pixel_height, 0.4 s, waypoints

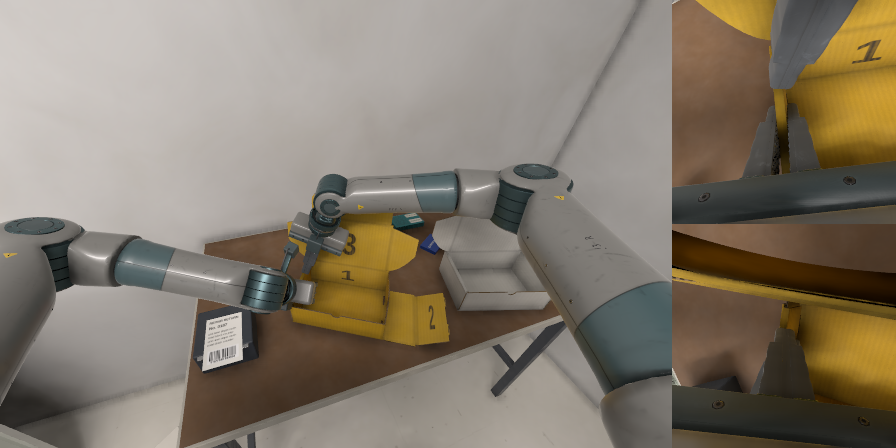R -79 522 486, -28 95 13, 93 30 -21, 0. L -91 573 461, 14 76 63, 98 0 -21, 10. Base. Camera 611, 0 61 79, 100 0 0

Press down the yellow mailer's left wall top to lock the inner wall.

R305264099500500497501 L302286037500500500499 B500500500
